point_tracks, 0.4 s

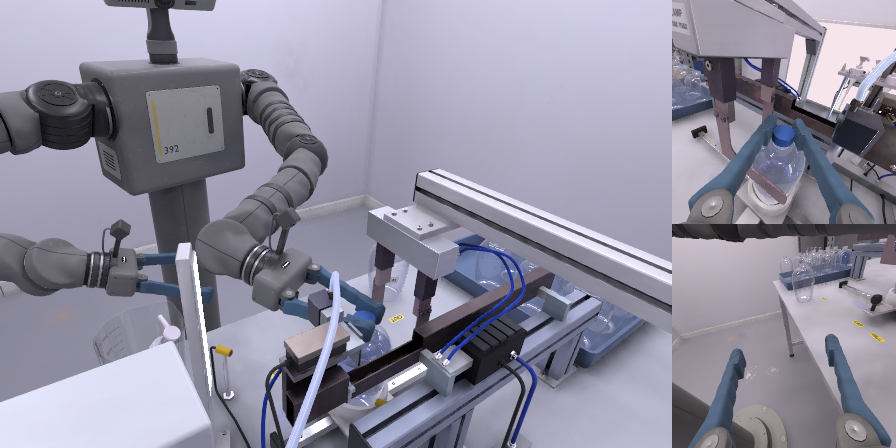R -271 103 819, 84 12 53, 44 43 -79, 124. L 45 133 569, 88 39 -27, -42 39 -82, 24. Camera 564, 5 -89 -45
0: (132.6, 270.9, 0.755)
1: (192.8, 256.8, 0.876)
2: (205.8, 295.1, 0.762)
10: (293.5, 282.5, 0.602)
11: (361.6, 328.9, 0.551)
12: (373.1, 310.4, 0.587)

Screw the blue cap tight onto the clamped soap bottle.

0: (132.7, 270.7, 0.755)
1: (192.8, 256.7, 0.876)
2: (205.9, 294.9, 0.763)
10: (308.7, 271.1, 0.631)
11: (361.4, 322.9, 0.562)
12: (370.8, 316.4, 0.575)
